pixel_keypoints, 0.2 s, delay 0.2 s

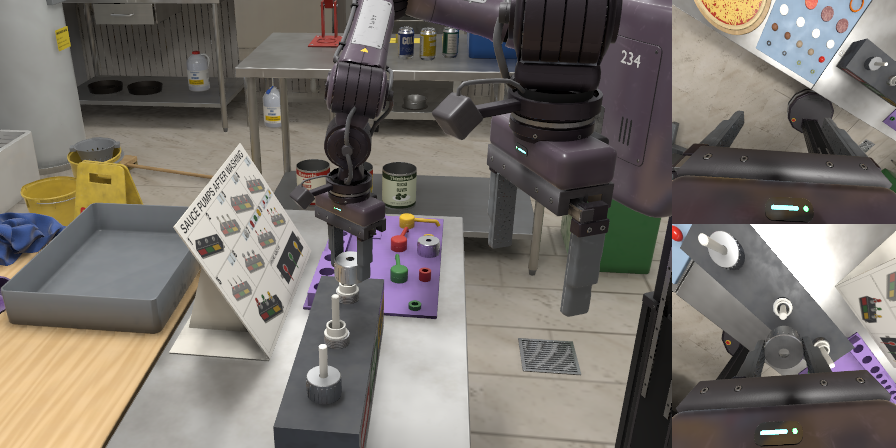R 23 65 1146, 2 89 45, -67 -32 67, 50. L 170 34 621, 2 90 44, -29 -42 86, 110. Base. Camera 1601, -2 -90 -44

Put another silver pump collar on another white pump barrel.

R512466503527580505500559499 L712354503660507502740612503 B500500500
